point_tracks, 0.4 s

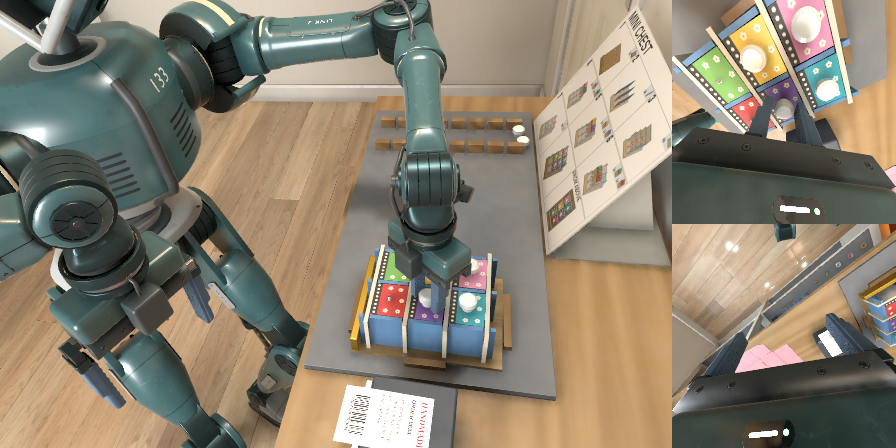R -183 131 551, 11 73 68, 60 -60 54, 110. L 131 102 757, 11 73 67, 58 50 -64, 31. Base. Camera 706, -11 -73 -68
0: (113.3, 273.1, 0.469)
1: (107.6, 397.8, 0.516)
2: (205.0, 306.9, 0.586)
10: (427.2, 233.6, 0.677)
11: (439.5, 304.8, 0.741)
12: (414.7, 283.9, 0.774)
base: (0.000, 0.000, 0.000)

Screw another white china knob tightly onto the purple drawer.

0: (113.5, 273.6, 0.470)
1: (107.7, 398.1, 0.516)
2: (205.0, 307.2, 0.586)
10: (427.3, 234.0, 0.677)
11: (437.6, 300.5, 0.747)
12: (416.8, 288.2, 0.767)
